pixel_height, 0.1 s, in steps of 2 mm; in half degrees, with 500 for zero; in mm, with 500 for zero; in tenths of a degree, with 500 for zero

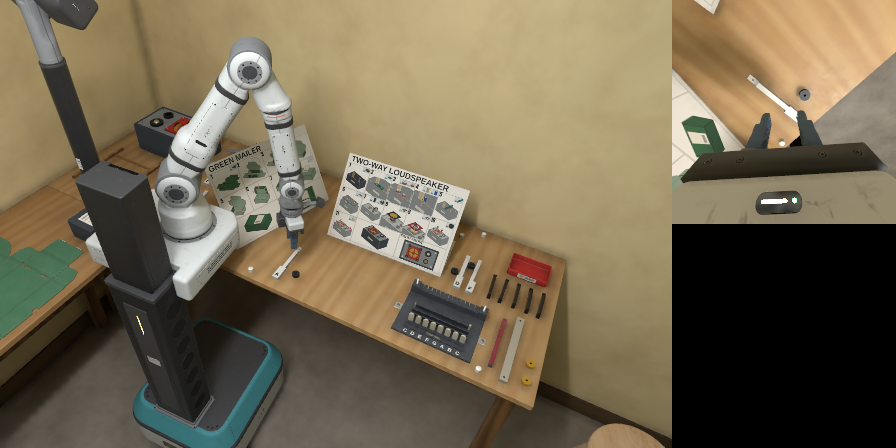R -85 1088 1091, -1 100 0, 32 0 -95, 37. Base. Camera 2012, 3 68 73, 100 -5 0

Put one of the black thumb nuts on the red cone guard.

R294253448499500500500 B500500500
